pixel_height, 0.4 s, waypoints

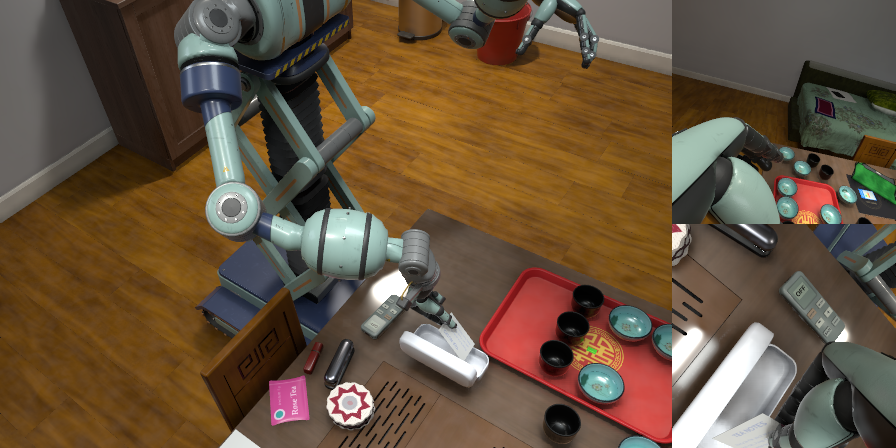R 141 990 698, 65 72 -24, -50 65 58, 0, tips 14 39 125, 16 52 126, 6 44 67, -10 41 60. L 357 599 1010, -28 67 -68, -94 -5 34, 96, tips 15 12 123, 21 -106 124, 4 -106 125, -13 -107 122. Camera 1090, -5 71 71, 100 8 0

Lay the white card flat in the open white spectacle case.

R447326097499500500500t501509497i502490497m500500500r500500500 L553053490500500500500
